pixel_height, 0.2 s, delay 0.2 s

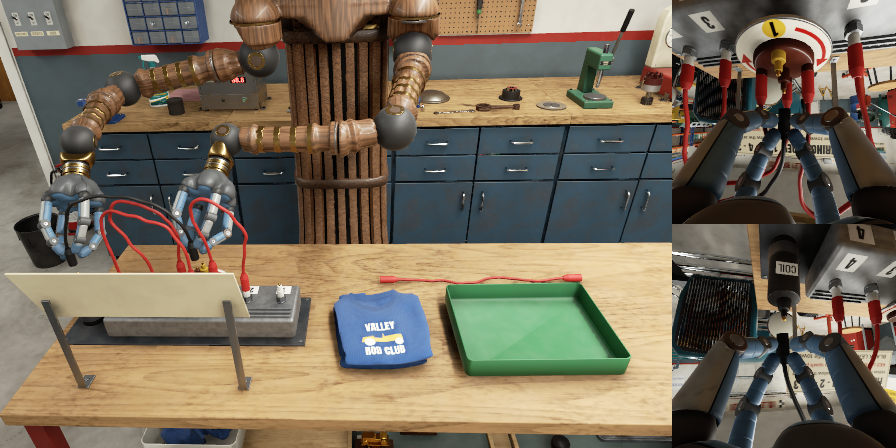R -624 579 907, 10 62 -78, 75 -56 -34, 18, tips 0 -26 179, 25 0 179, 8 12 175, -15 -7 177. L -336 563 893, -18 53 -83, 77 60 21, 18, tips 0 25 178, 25 0 179, 8 -12 175, -13 7 176. Base. Camera 787, -2 51 86, 100 3 0

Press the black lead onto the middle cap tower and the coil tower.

R072255188495505492485t500500500i500500500m491488493r515509491 L194250203499498503485t500500500i500500500m490513492r514490492 B500500500
